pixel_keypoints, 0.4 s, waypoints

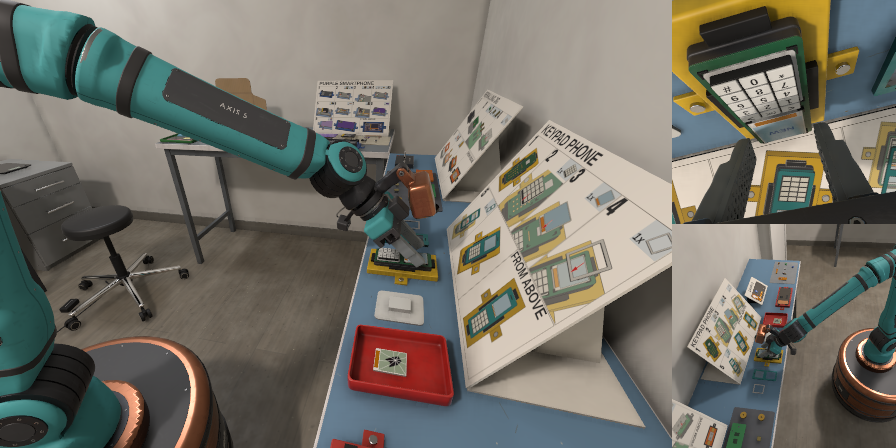R 159 53 599, 70 67 23, 22 -51 83, 47. Camera 380, -2 -88 -48

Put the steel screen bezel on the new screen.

R541442568578516564578489567
